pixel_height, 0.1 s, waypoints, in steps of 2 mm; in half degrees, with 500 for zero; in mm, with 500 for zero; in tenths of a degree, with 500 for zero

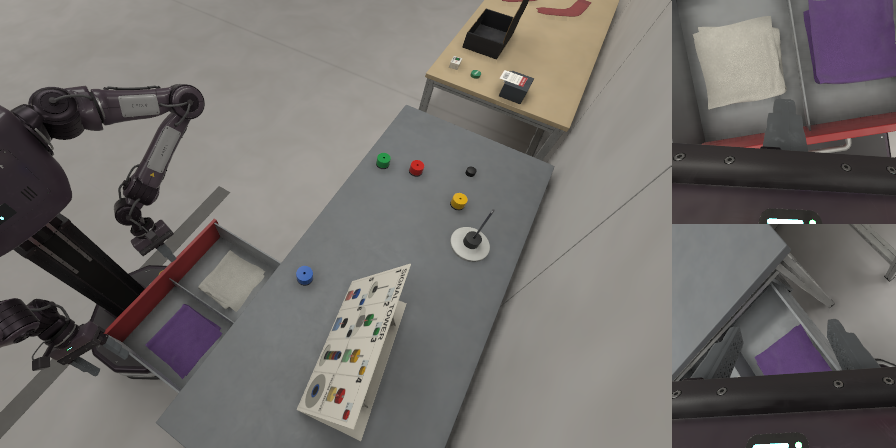R -565 1005 197, 49 82 -31, -85 37 -37, 85. L -512 1077 540, 34 90 -25, -72 8 -69, 0. Base. Camera 1937, 2 85 53, 100 -3 0

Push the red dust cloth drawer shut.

R097371475479472496500 L167249427493491496500 B500500500
